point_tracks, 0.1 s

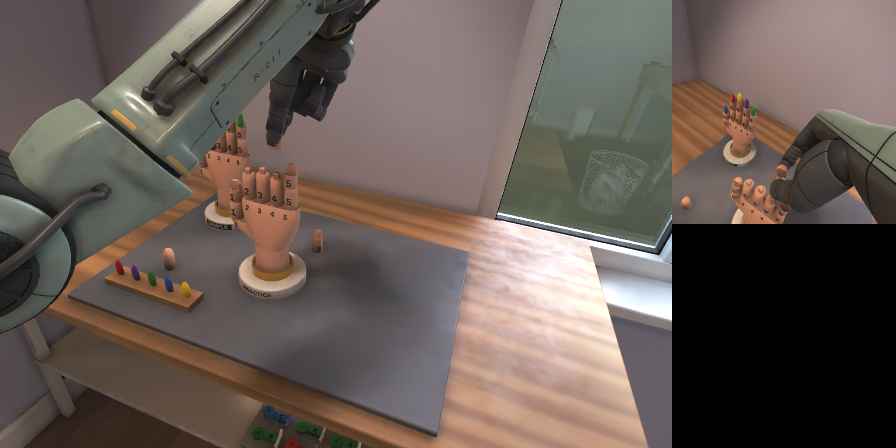R -79 -129 551, -39 75 53, 19 -50 85, 2, tips 19 42 148, 21 73 150, 8 54 76, -13 51 67. Base. Camera 1206, 6 -85 -52
0: (308.6, 41.5, 0.488)
1: (274.7, 131.0, 0.542)
2: (279.9, 126.1, 0.561)
3: (0.019, 0.042, 0.148)
4: (0.021, 0.073, 0.150)
5: (0.008, 0.054, 0.076)
6: (-0.013, 0.051, 0.067)
base: (0.000, 0.000, 0.000)

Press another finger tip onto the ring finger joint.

0: (307.9, 41.7, 0.486)
1: (274.3, 131.2, 0.541)
2: (279.0, 126.8, 0.558)
3: (0.022, 0.062, 0.141)
4: (0.024, 0.054, 0.143)
